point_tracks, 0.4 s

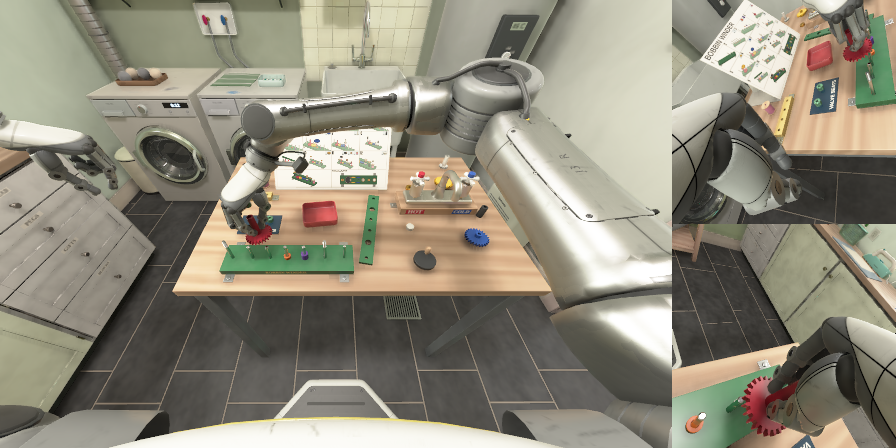R -188 6 522, 0 66 75, -79 46 -41, 6, tips 16 38 135, 26 60 135, 6 60 135, -11 46 60. L -507 -82 485, 0 67 75, -82 43 -38, 5, tips 16 -36 134, 17 -66 135, 7 -47 80, -11 -44 71. Base. Head 0 48. Camera 510, 0 -67 -75
0: (237.6, 185.1, 0.433)
1: (259.5, 223.2, 0.528)
2: (249.1, 228.4, 0.517)
3: (0.016, 0.038, 0.135)
4: (0.026, 0.060, 0.135)
5: (0.006, 0.060, 0.135)
6: (-0.011, 0.046, 0.060)
10: (47.5, 131.5, 0.395)
11: (93.8, 187.4, 0.480)
12: (107.6, 183.2, 0.490)
13: (0.016, -0.036, 0.134)
14: (0.017, -0.066, 0.135)
15: (0.007, -0.047, 0.080)
16: (-0.011, -0.044, 0.071)
base: (0.000, 0.000, 0.000)
head: (-0.001, 0.838)

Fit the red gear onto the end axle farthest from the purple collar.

0: (223.6, 197.2, 0.428)
1: (246.7, 234.1, 0.522)
2: (238.4, 238.3, 0.514)
3: (0.015, 0.050, 0.131)
4: (0.025, 0.054, 0.134)
5: (0.007, 0.054, 0.132)
10: (47.4, 131.4, 0.395)
11: (93.9, 187.3, 0.480)
12: (107.7, 183.1, 0.489)
base: (0.000, 0.000, 0.001)
head: (-0.002, 0.838)
